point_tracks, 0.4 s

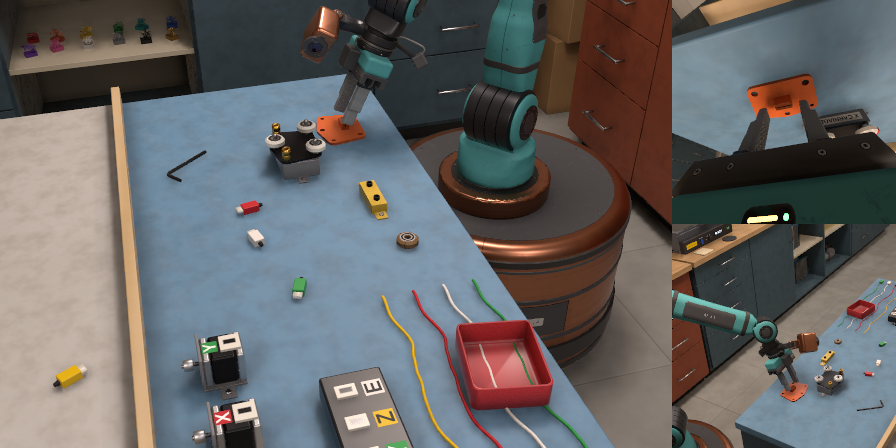R 16 -199 1456, -39 82 43, 25 54 -80, 43. Camera 698, -2 -82 -57
0: (371.9, 48.5, 1.405)
1: (339.6, 102.7, 1.481)
2: (349.0, 118.0, 1.431)

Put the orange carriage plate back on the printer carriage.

0: (372.3, 56.8, 1.412)
1: (340.2, 110.1, 1.489)
2: (349.3, 125.8, 1.439)
